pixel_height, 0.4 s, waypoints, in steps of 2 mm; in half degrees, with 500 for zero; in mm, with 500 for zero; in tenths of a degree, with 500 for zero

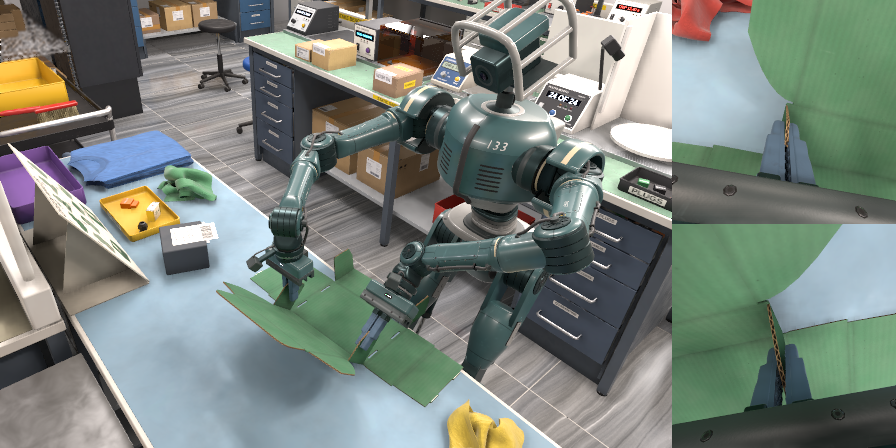R -73 823 923, 4 100 4, -73 0 68, 5. L 87 804 758, -54 62 -57, -73 0 69, 2. Base. Camera 1726, 2 56 83, 100 -4 0

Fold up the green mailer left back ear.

R290293451501500499495 L362344458500500499528 B500500500
